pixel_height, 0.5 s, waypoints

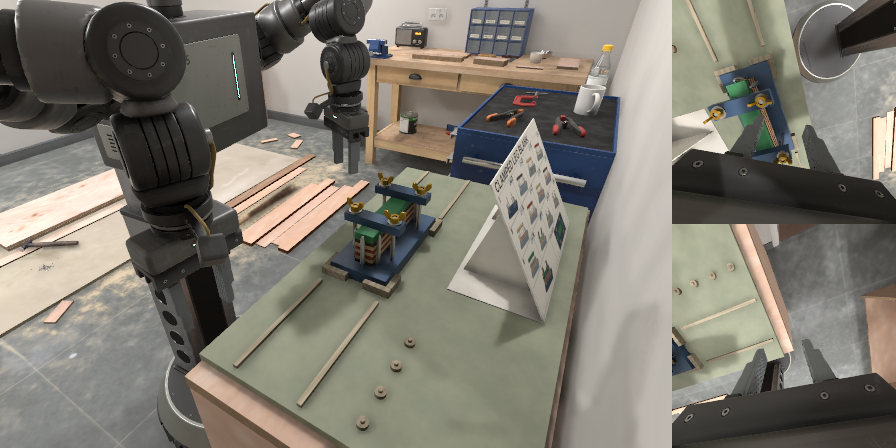R -168 344 354, 0 100 0, -63 0 -78, 50. L 15 353 795, 0 100 0, -48 0 88, 54. Base. Camera 600, -1 54 84, 100 2 0

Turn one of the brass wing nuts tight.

R206304255501500500500 L354147275500391499500 B500500500
